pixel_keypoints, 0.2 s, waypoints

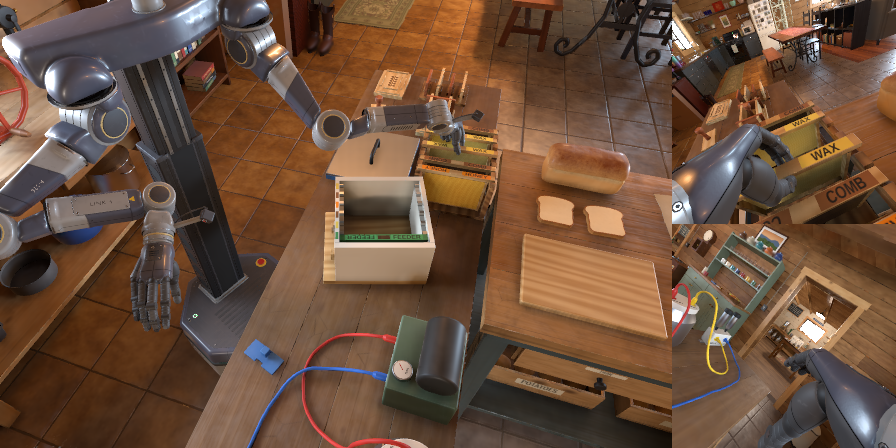R -338 176 874, 9 96 25, 11 24 -96, 96, tips 15 -12 123, 21 106 124, 4 106 125, -13 107 122, -28 104 102. L 393 -244 1375, 35 67 66, -27 74 -61, 15, tips 15 -31 124, 24 -61 125, 7 -61 125, -10 -40 62, -21 -40 56. Base. Camera 1065, -1 -65 -76

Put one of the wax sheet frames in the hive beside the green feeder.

R324544500341610500327646500t500500500i500500500r500500500 L617318472623370477624364471t501486496i499508498m500508497r500500497l500500498 B500500500
